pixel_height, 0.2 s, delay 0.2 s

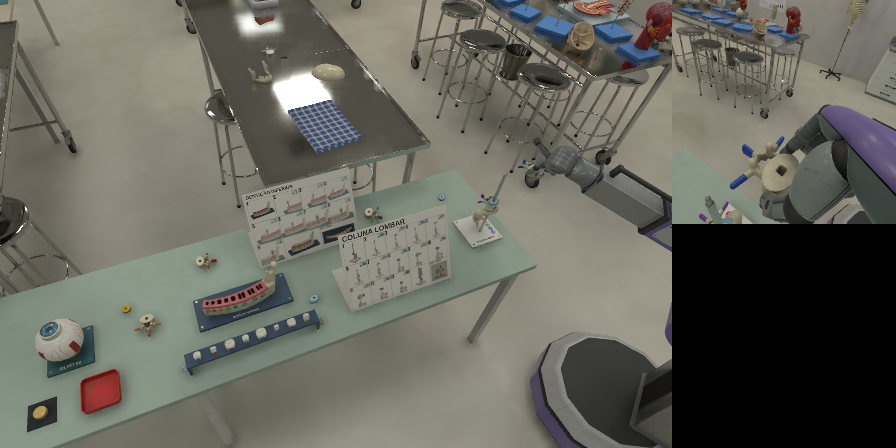R 716 987 1103, -26 89 38, 82 -1 57, 21, tips 14 16 122, 15 72 123, 7 32 70, -8 29 64, -17 31 56. Base. Camera 1390, 2 76 65, 100 -3 0

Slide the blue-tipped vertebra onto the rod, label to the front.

R529166401501497501485t500510498i501491499m500499501r500500499l500500501
